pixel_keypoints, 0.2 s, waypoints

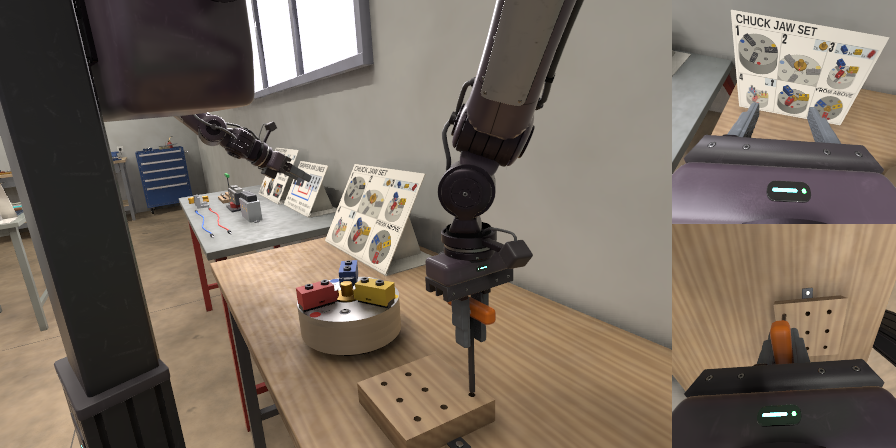R 189 154 584, 10 96 25, -91 20 -37, 17. L -105 -142 1242, 75 37 55, 53 17 -83, 70. Base. Camera 1232, -10 -96 -26

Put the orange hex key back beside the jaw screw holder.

R631553504638670499627675509 L430401500471429500457426500 B500500500
